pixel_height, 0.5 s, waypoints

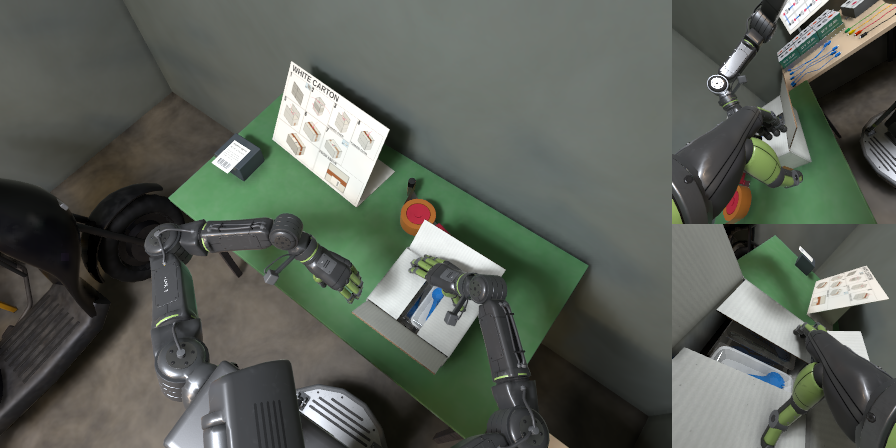R 189 1190 402, 0 100 1, -71 -1 70, 96, tips 12 -35 106, 21 131 105, 4 135 104, -13 131 105, -30 124 85. L -69 1075 369, 11 99 -6, -85 12 51, 67, tips 15 -4 125, 21 -85 126, 4 -87 125, -12 -87 121, -28 -88 109. Base. Camera 1311, -6 89 46, 100 7 0

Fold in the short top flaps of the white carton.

R436292115499500500500t505494495i501499501m500495504r500500500l500502498 L346341171505502510497t500497500i500500500m500500500r500500500l500500500 B500500500
